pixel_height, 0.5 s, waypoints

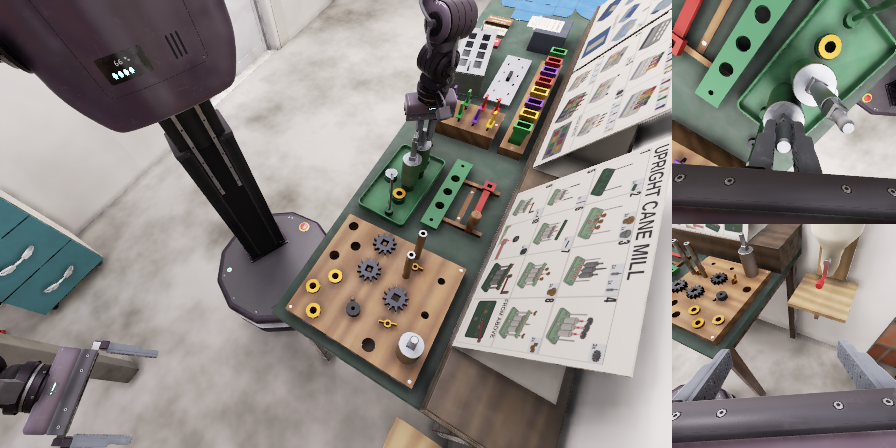R -370 553 27, 82 57 -4, -5 0 -100, 110. L 174 623 623, 1 100 0, -100 1 -2, 16. Base. Camera 766, -8 86 51, 100 9 0

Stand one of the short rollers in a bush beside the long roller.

R136393214500500500500 L423136138500500500491 B500500500
